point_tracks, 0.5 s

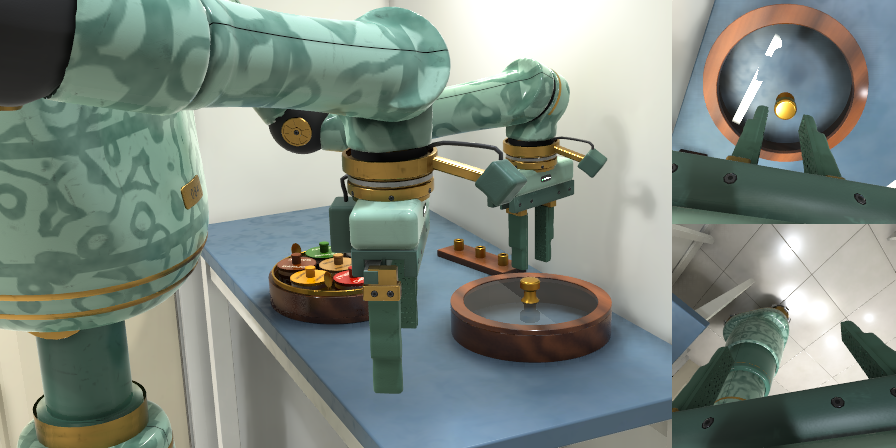R 47 91 813, 5 96 29, -16 30 -94, 110. L 251 40 1357, 6 95 29, -79 22 -58, 33. Base. Camera 550, -5 -96 -29
0: (390.1, 190.9, 0.778)
1: (404.2, 309.8, 0.874)
2: (386.2, 378.0, 0.752)
10: (530.2, 163.7, 1.321)
11: (516.3, 259.4, 1.342)
12: (544.3, 249.5, 1.372)
base: (0.000, 0.000, 0.000)

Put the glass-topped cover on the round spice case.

0: (389.5, 190.7, 0.778)
1: (403.8, 309.6, 0.874)
2: (385.7, 377.8, 0.752)
10: (529.2, 176.1, 1.326)
11: (513.0, 272.2, 1.344)
12: (545.2, 260.4, 1.379)
